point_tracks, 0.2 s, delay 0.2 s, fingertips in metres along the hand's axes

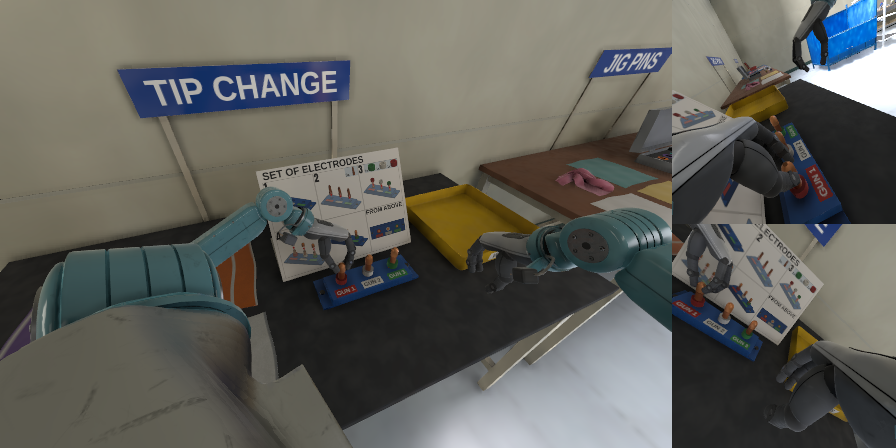R 294 105 484, 0 78 63, -13 -62 77, 35, tips 15 22 124, 21 71 125, 4 72 125. L 13 102 591, 22 90 38, -90 33 -28, 11, tips 16 -34 124, 21 -60 125, 4 -59 124. Base. Head 53 39. Camera 544, 0 -78 -63
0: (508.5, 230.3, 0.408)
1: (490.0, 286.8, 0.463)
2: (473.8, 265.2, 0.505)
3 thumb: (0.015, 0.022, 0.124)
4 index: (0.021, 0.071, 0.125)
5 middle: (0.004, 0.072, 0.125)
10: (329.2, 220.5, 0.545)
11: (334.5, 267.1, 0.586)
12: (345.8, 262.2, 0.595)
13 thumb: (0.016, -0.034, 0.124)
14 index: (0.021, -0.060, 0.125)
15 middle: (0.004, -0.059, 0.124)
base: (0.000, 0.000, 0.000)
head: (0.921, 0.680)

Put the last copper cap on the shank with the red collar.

0: (508.5, 230.2, 0.408)
1: (490.1, 286.8, 0.463)
2: (473.7, 265.1, 0.505)
4 index: (0.021, 0.072, 0.125)
10: (329.2, 220.8, 0.545)
11: (334.3, 267.4, 0.587)
12: (345.9, 262.4, 0.596)
13 thumb: (0.016, -0.033, 0.124)
14 index: (0.021, -0.062, 0.125)
15 middle: (0.004, -0.060, 0.124)
head: (0.919, 0.680)
